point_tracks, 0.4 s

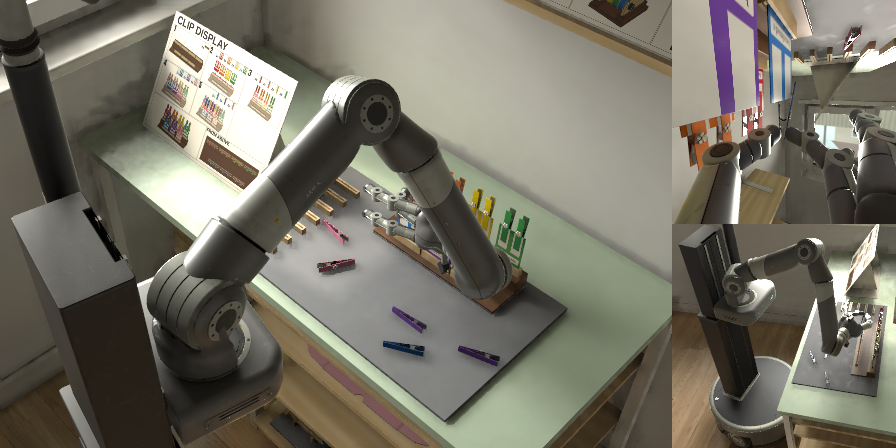R 156 -61 1783, -39 -53 75, -92 22 -32, 4, tips 0 -16 175, 30 94 177, 0 11 177, -30 94 176. Base. Camera 1361, 0 -72 -69
0: (440.4, 224.6, 1.692)
1: (417.5, 191.8, 1.786)
2: (406.8, 194.3, 1.779)
3: (0.000, -0.016, 0.175)
4: (0.030, 0.094, 0.177)
5: (0.000, 0.011, 0.177)
6: (-0.030, 0.094, 0.176)
base: (0.000, 0.000, 0.000)

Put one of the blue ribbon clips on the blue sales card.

0: (440.2, 229.4, 1.702)
1: (416.7, 196.8, 1.796)
2: (407.8, 198.9, 1.789)
3: (0.000, -0.008, 0.172)
5: (0.000, -0.001, 0.172)
